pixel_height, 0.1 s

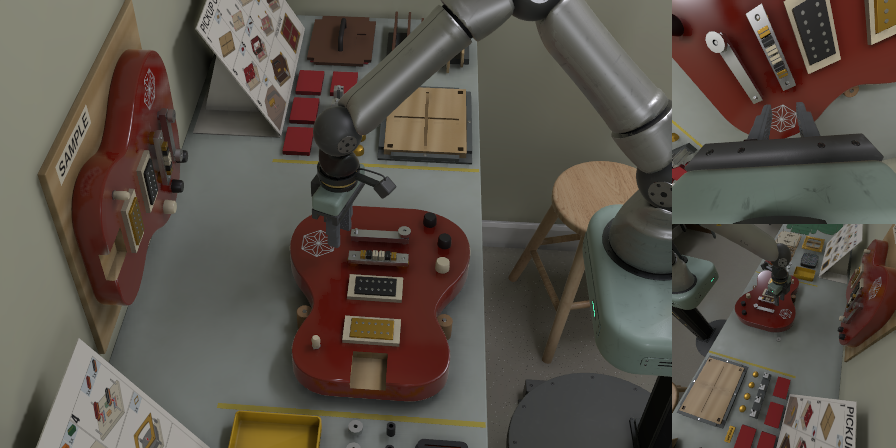R -15 1093 1081, 0 100 0, -43 0 -90, 35. Base. Camera 1207, -1 70 71, 100 2 0

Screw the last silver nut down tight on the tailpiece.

R334214106500526500500 B500500500
